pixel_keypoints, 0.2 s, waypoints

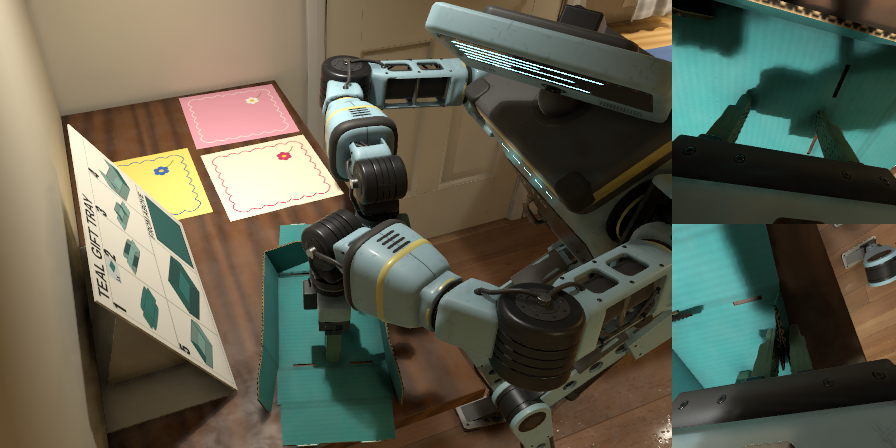R 64 89 1109, -2 76 65, 100 -4 7, 13. L -8 180 1034, -2 76 65, 7 65 -76, 75. Base. Camera 823, 2 -76 -65

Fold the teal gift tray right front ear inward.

R539498498527576498542575498 L496593508496705505493634509 B500500500
